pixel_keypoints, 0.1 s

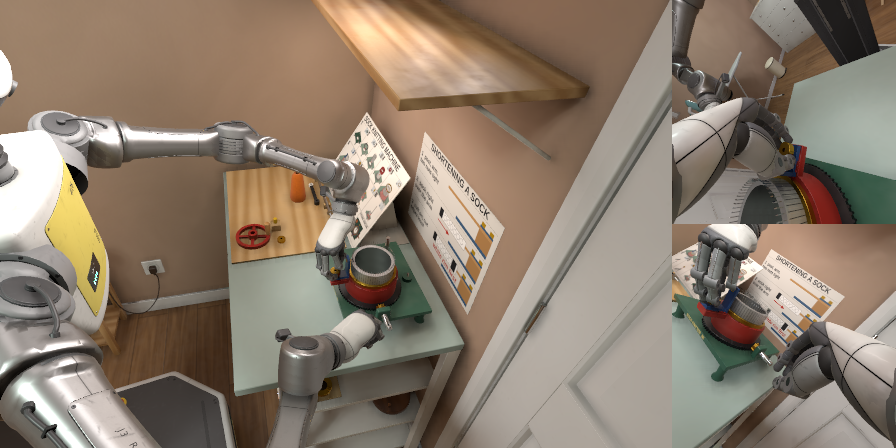R 60 252 870, 27 50 82, 67 -71 21, 7, tips 17 39 135, 26 62 136, 7 62 135, -10 43 72. L -2 115 1011, 18 82 54, 55 -54 64, 17, tips 16 -36 133, 26 -69 135, 6 -70 134, -11 -44 63. Base. Camera 898, 4 -75 -66

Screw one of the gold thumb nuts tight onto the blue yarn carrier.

R513646500523675501529665499t500500500m500500500r500500500 L490507502501562495495570505t500499499i500500500m500500499r500501501 B500500500
